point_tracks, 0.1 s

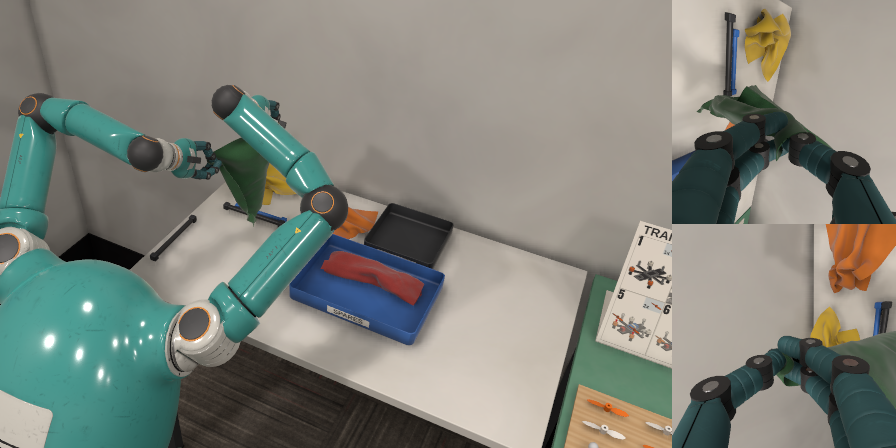R -145 -238 1540, 31 4 95, -32 94 7, 0, tips 0 -6 146, 12 3 147, -12 4 148. L -295 -149 1545, 42 -2 91, 13 -99 -8, 0, tips 0 2 145, 12 -5 147, -12 -2 146. Base. Camera 1163, 5 -77 -64
0: (252.4, 113.2, 1.426)
1: (275.4, 119.3, 1.539)
2: (272.8, 127.3, 1.540)
3: (0.000, -0.006, 0.146)
4: (0.012, 0.003, 0.147)
5: (-0.012, 0.004, 0.148)
10: (179.8, 157.1, 1.436)
11: (212.4, 156.8, 1.544)
12: (211.4, 165.1, 1.546)
13: (0.000, 0.002, 0.145)
14: (0.012, -0.005, 0.147)
15: (-0.012, -0.002, 0.146)
base: (0.000, 0.000, 0.000)

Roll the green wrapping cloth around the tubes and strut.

0: (254.6, 119.2, 1.424)
1: (277.4, 125.0, 1.538)
2: (274.7, 133.0, 1.539)
3: (0.000, 0.021, 0.129)
4: (0.012, -0.018, 0.135)
5: (-0.012, -0.020, 0.135)
10: (172.8, 145.7, 1.424)
11: (207.1, 148.6, 1.531)
12: (206.2, 157.0, 1.532)
13: (0.000, -0.024, 0.128)
14: (0.012, 0.016, 0.135)
15: (-0.012, 0.019, 0.135)
